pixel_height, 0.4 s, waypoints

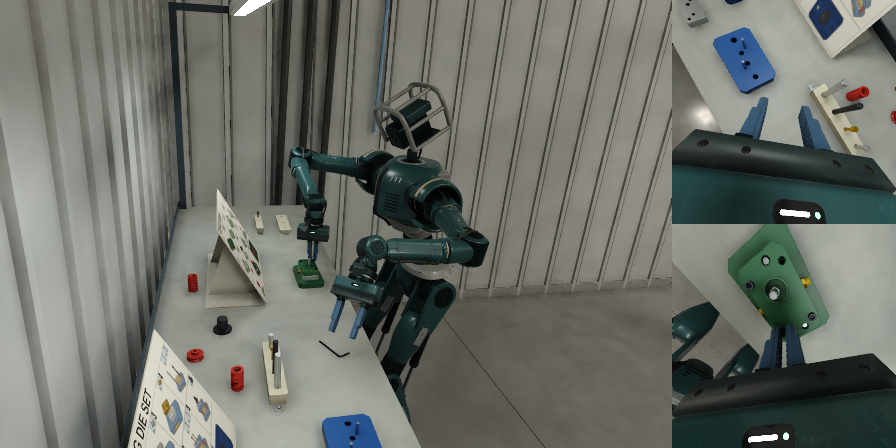R -44 750 1653, 0 100 -1, -99 0 11, 8. L 53 638 1004, -29 77 -56, -88 2 48, 44. Base. Camera 817, 2 35 94, 100 -6 0

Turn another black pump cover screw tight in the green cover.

R312256067501603498492 L342329179 B500500500
